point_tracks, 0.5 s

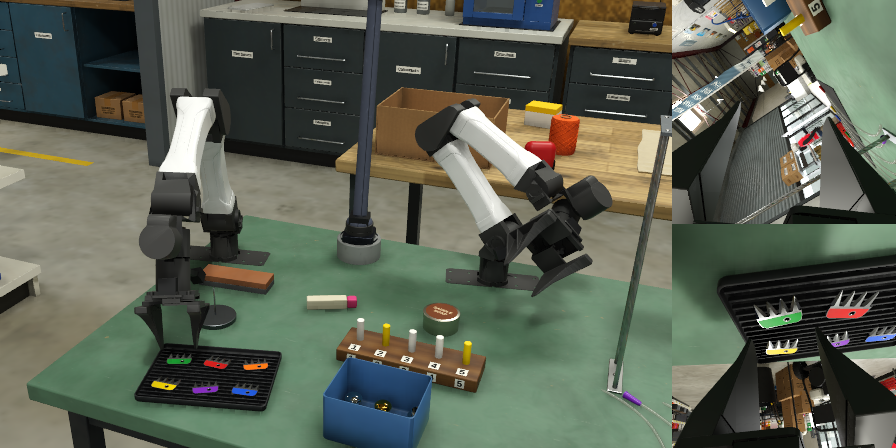R -271 204 1255, 2 100 -6, 100 -2 1, 55. L 339 96 1328, -47 53 -71, 67 73 11, 75. Camera 742, 1 -91 -40
0: (177.4, 271.8, 1.263)
1: (156.1, 342.0, 1.255)
2: (199.7, 341.1, 1.256)
10: (538.6, 239.4, 1.413)
11: (537.6, 294.4, 1.333)
12: (504.2, 256.6, 1.322)

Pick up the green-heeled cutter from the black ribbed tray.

0: (179.0, 281.5, 1.265)
1: (156.3, 351.1, 1.258)
2: (200.0, 351.1, 1.260)
